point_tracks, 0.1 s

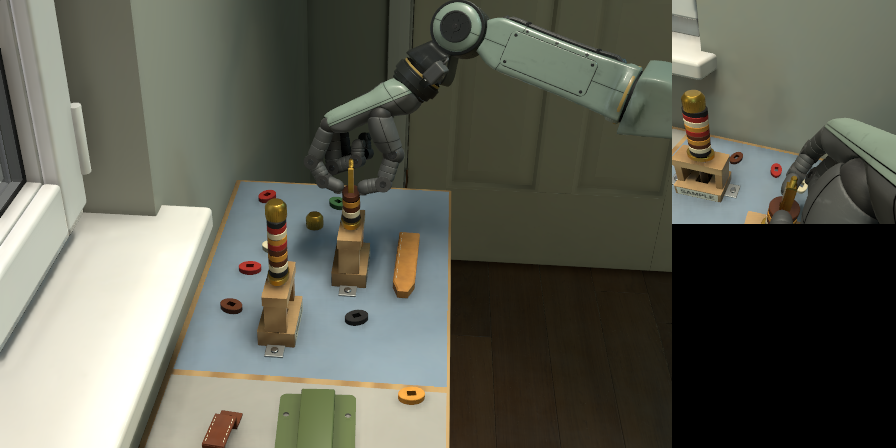R 18 -39 1329, -9 98 16, -96 -13 24, 8, tips 22 36 129, 24 73 131, 8 54 75, -13 52 67. Camera 813, 0 -84 -54
0: (357.1, 104.4, 1.309)
1: (358.8, 195.3, 1.325)
2: (338.3, 192.6, 1.332)
3: (0.022, 0.036, 0.129)
4: (0.024, 0.073, 0.131)
5: (0.008, 0.054, 0.075)
6: (-0.013, 0.052, 0.067)

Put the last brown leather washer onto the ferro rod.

0: (357.2, 105.8, 1.310)
1: (355.7, 196.2, 1.327)
2: (341.3, 194.3, 1.332)
3: (0.023, 0.042, 0.127)
4: (0.025, 0.066, 0.128)
